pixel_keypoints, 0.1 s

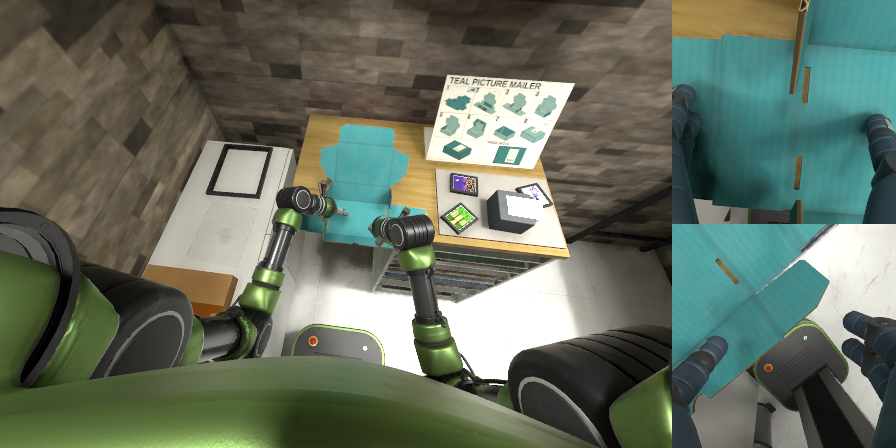R 167 62 804, 23 36 90, 75 53 -40, 90, tips 0 -54 145, 12 53 147, -12 54 146. L -39 -47 920, 2 4 100, 99 12 -2, 126, tips 0 75 146, 12 -74 147, -12 -73 147. Base. Camera 815, 0 -46 -89

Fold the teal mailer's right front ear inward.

R562530472549529475579551486t500500500i500501500m500500500 L487478515507488515468478511t500498501i500500500m500501501 B500500500
